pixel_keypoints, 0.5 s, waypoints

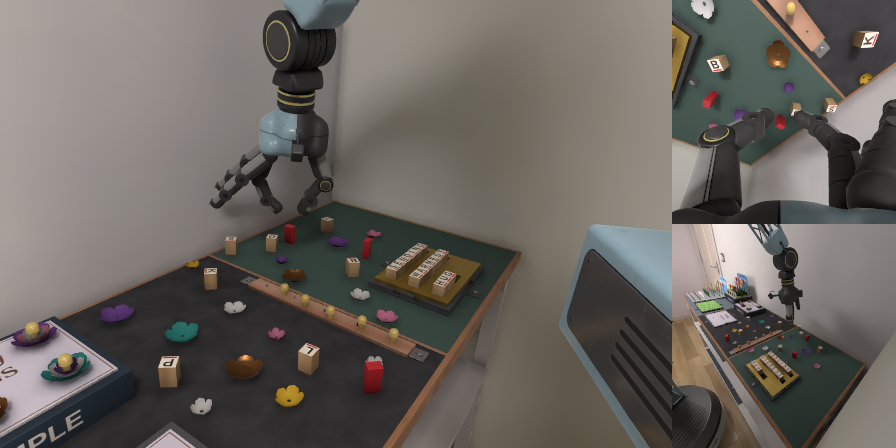R -83 -38 798, -11 84 53, -99 -5 -12, 25, tips 0 -25 176, 30 124 157, 0 23 178, -30 124 157. Base. Camera 394, 6 -93 -37

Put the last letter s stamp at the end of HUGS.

R432353526429445525413450494t500500500i500500500m500499500r500500500 B500500500
